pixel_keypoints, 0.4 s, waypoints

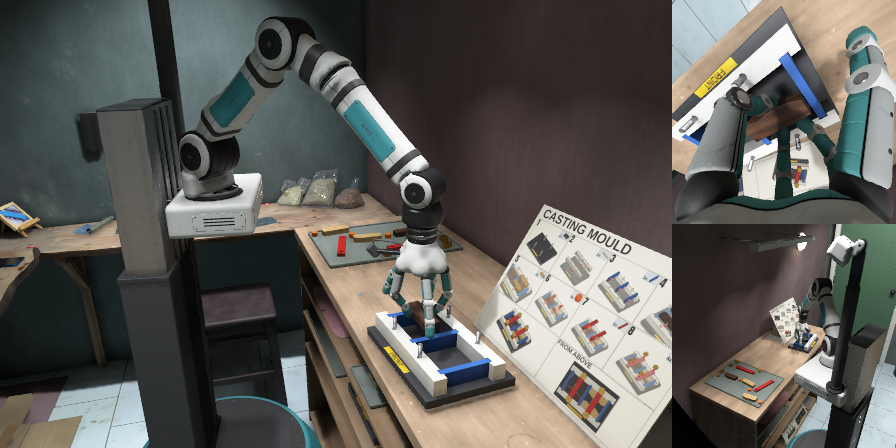R 172 171 1017, 3 94 33, 94 -14 30, 33, tips 0 -26 147, 95 -31 142, 14 19 146, -14 19 147, -95 -31 142. Base. Camera 584, -3 -94 -33

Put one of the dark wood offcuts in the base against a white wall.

R584555505575638507591633503t500505497i500500500m499495498r500496499l499499499 B500500500
